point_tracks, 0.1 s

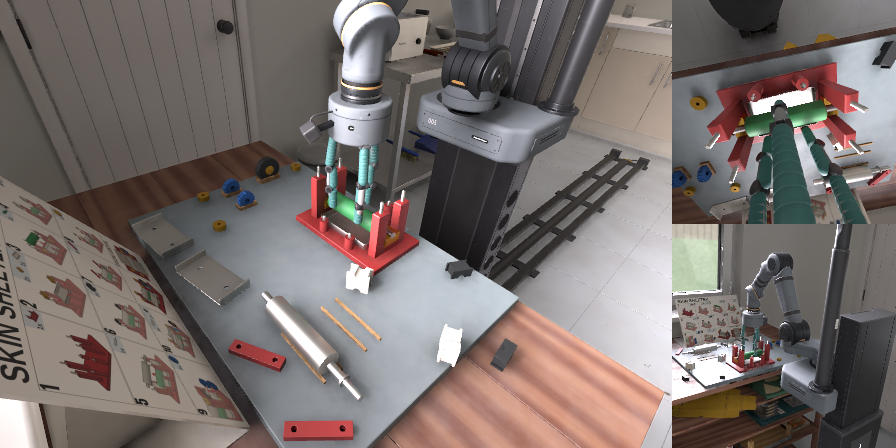R 32 -37 688, -4 80 60, 95 21 -22, 61. Base. Camera 467, 3 -80 -60
0: (356.4, 143.7, 0.616)
1: (331.3, 199.2, 0.696)
2: (373.0, 207.6, 0.679)
base: (0.000, 0.000, 0.000)

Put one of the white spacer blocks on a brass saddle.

0: (359.0, 123.0, 0.592)
1: (332.6, 183.0, 0.672)
2: (376.0, 191.1, 0.655)
